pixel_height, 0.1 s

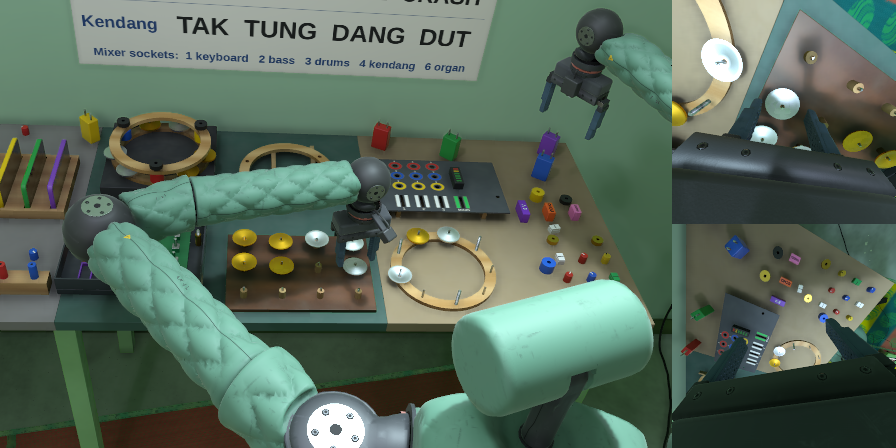R 583 885 1357, 0 100 0, 66 0 -75, 110. L 152 1121 1137, 0 100 0, -94 0 -34, 60. Base. Camera 1166, 7 67 74, 100 -10 0

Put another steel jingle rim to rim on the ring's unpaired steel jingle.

R566118281 L355257042 B500500500
